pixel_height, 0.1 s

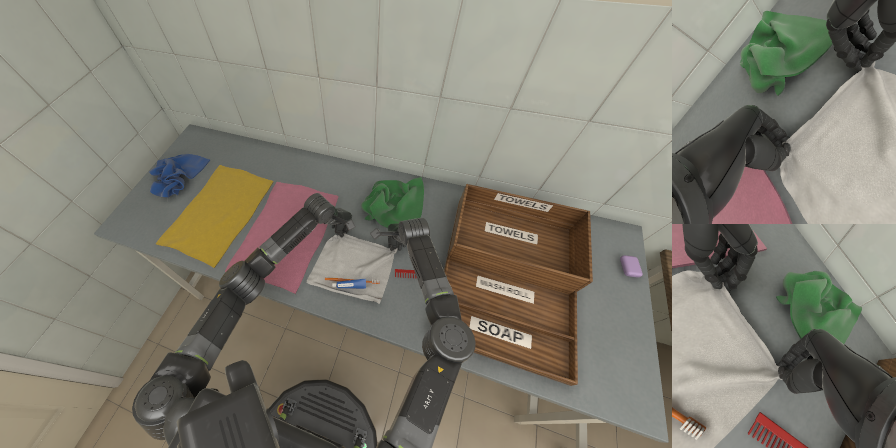R 118 985 516, -9 97 -22, -7 21 97, 0, tips 14 50 120, 17 58 126, 3 55 125, -12 49 122, -27 52 109. L -52 985 579, -8 97 -22, -57 -23 -79, 0, tips 15 -47 120, 18 -58 125, 4 -54 124, -12 -51 122, -27 -53 109. Base. Camera 1010, -6 84 54, 100 7 0

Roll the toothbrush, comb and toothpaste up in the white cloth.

R392248023502505497500t504520489i502479491m501491496r500500500l500500500 L342233023503497499500t504480489i502519492m501505497r500500500 B500500500
